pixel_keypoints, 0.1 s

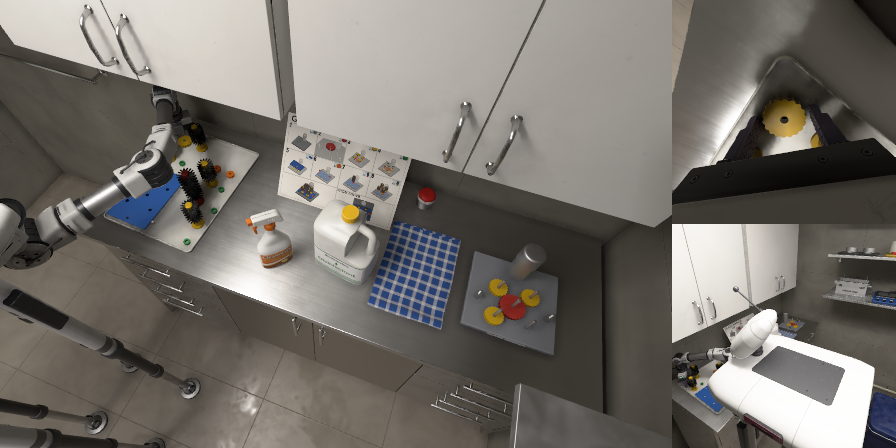R -592 -326 1490, -4 52 86, 89 -37 26, 68. Base. Camera 1124, 3 -53 -85

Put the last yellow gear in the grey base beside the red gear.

R339340500340378502357370498 B500500500
